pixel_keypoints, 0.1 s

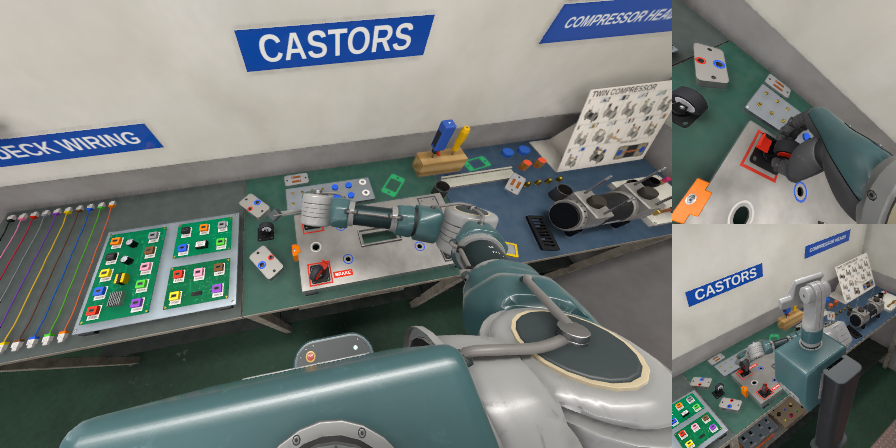R -78 -27 737, -1 48 88, -17 -87 47, 23, tips 15 27 124, 24 65 125, 7 65 125, -10 43 55, -22 42 51. Base. Head -10 60. Camera 719, 0 -50 -87

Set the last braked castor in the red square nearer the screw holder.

R473456509476494512475482502t503528490i498485495m499487494r500500500l500500500 B500500500 E501500
